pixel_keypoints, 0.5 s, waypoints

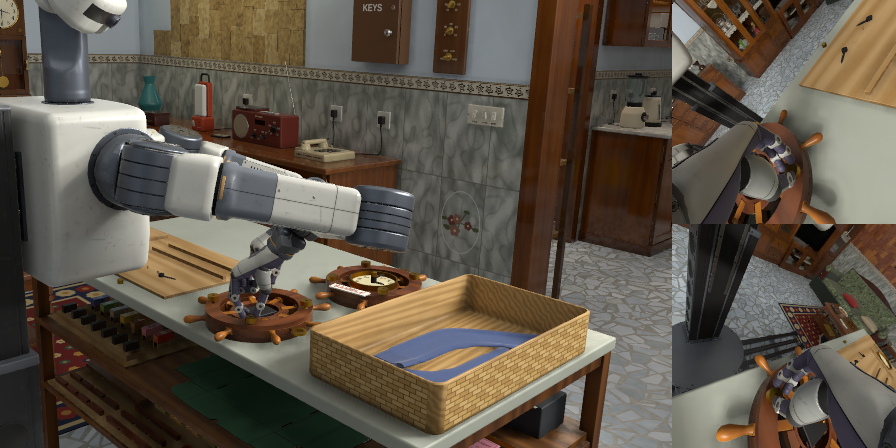R -172 173 1460, -3 97 26, -99 -7 14, 9, tips 14 35 124, 24 60 127, 6 58 126, -10 40 66, -21 39 59. L -155 124 1651, -3 97 25, 93 -7 36, 5, tips 15 -37 124, 24 -58 126, 6 -55 124, -10 -40 66, -22 -39 60. Base. Camera 599, 3 -97 -25

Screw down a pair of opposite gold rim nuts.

R415545500419632498409630501t505501501i500498499m500499500r500500500l500500500 L431507501438583499424583503t500502501i499502500m501490505r500500500l501500499 B500500500
